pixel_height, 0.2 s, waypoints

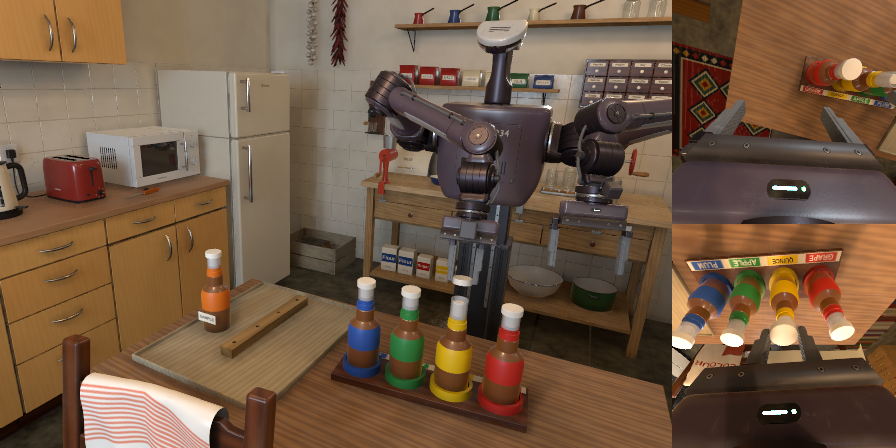R 272 383 898, -12 94 -32, 94 0 -35, 39. L 497 334 861, -7 97 -22, -96 -1 28, 110. Base. Camera 646, 1 29 96, 100 -3 0

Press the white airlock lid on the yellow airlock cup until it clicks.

R463277261500500500489 L592263313500500500500 B500500500
